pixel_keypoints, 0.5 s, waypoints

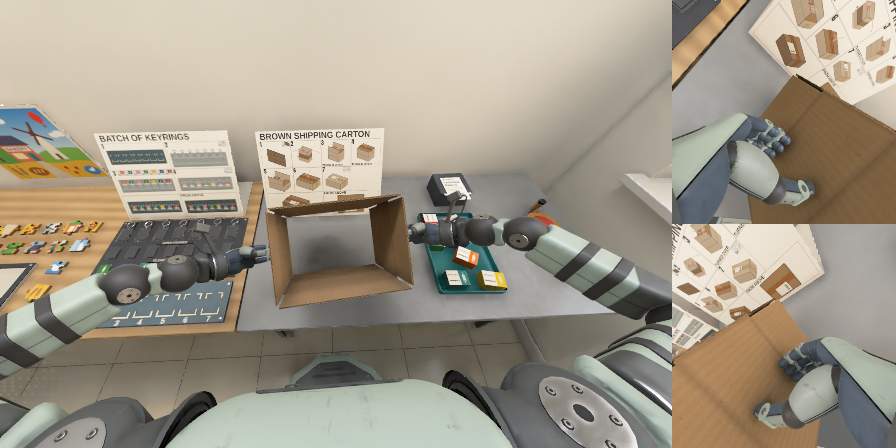R 141 25 576, -99 13 -9, -9 0 100, 48, tips 13 10 104, 18 71 105, 3 70 105, -10 71 102. L -146 63 551, 99 -13 10, 10 -1 -99, 49, tips 12 -8 104, 18 -70 106, 3 -70 105, -10 -71 102. Base. Head -4 54. Camera 670, 0 -59 -81

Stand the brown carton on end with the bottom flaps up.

R600512529561516538555532508t500499500i500499501m500499501r500500500 L401569501449548525452562495t501500500i500499500m500500500r500500500 B500500500
